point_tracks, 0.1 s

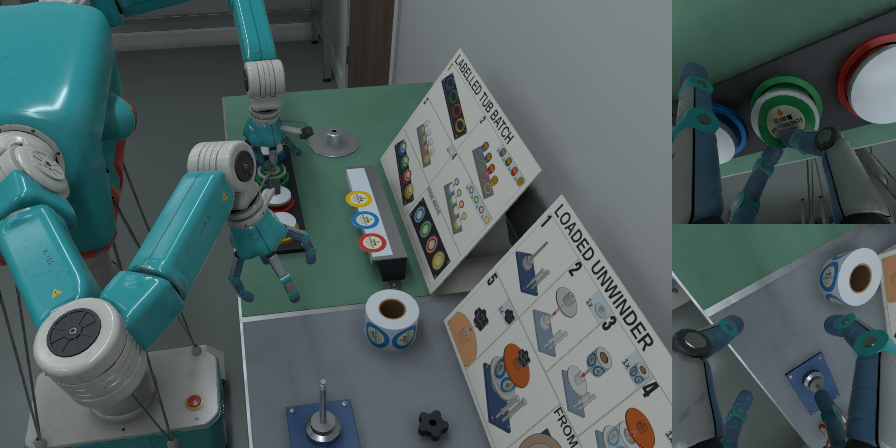R -86 79 1013, 30 72 62, 45 47 -76, 93, tips 0 -53 123, 53 0 123, 0 53 123, -53 0 123. L -151 -126 1411, -8 69 72, 54 64 -55, 4, tips 0 7 121, 83 0 119, 0 -11 122, -83 0 118. Base. Camera 883, 2 -75 -66
0: (248.2, 217.5, 0.939)
1: (264.5, 256.4, 1.056)
2: (293.3, 295.6, 0.971)
3: (0.000, -0.053, 0.123)
4: (0.053, 0.000, 0.123)
5: (0.000, 0.053, 0.123)
6: (-0.053, 0.000, 0.123)
10: (263.5, 117.8, 1.324)
11: (266.2, 166.9, 1.404)
12: (260.7, 160.2, 1.417)
13: (0.000, 0.007, 0.121)
14: (0.083, 0.000, 0.119)
15: (0.000, -0.011, 0.122)
16: (-0.083, 0.000, 0.118)
base: (0.000, 0.000, 0.000)

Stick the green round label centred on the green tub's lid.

0: (248.2, 217.4, 0.939)
1: (264.4, 256.2, 1.057)
2: (293.4, 295.6, 0.970)
4: (0.054, 0.000, 0.123)
6: (-0.054, 0.000, 0.123)
10: (262.8, 117.5, 1.327)
11: (267.5, 169.0, 1.402)
12: (258.0, 157.3, 1.425)
13: (0.000, 0.019, 0.123)
14: (0.091, 0.000, 0.113)
15: (0.000, -0.020, 0.123)
16: (-0.092, 0.000, 0.112)
base: (0.000, 0.000, 0.001)
